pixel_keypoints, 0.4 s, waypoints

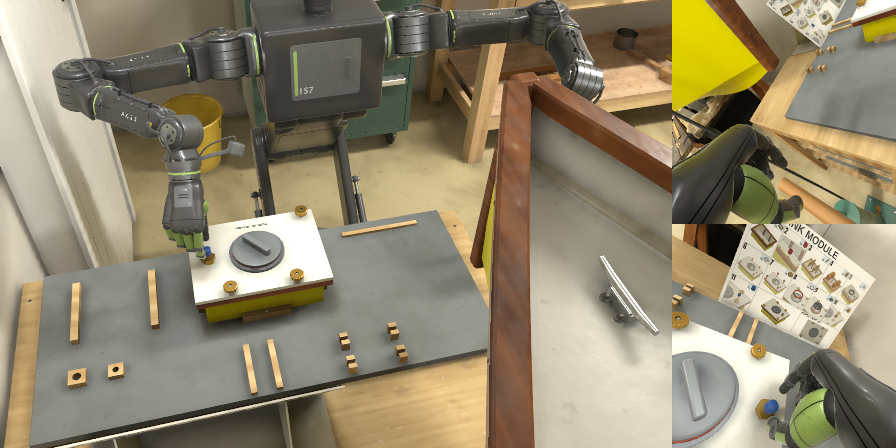R -260 40 1282, 6 68 74, -1 74 -68, 18, tips 15 24 124, 15 70 126, 6 44 74, -10 40 66, -21 39 59. L 435 -81 1377, -1 72 70, 38 -64 67, 22, tips 15 -21 124, 15 -73 125, 7 -43 74, -10 -40 66, -21 -39 60. Base. Camera 1095, 1 -71 -70

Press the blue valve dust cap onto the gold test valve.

R352449485367506485365525488t500499500i500500500m499500500r500500500l501500500 L718372500706430501702451498t500501500i500500500m500500500r500500499l500500500 B500500500
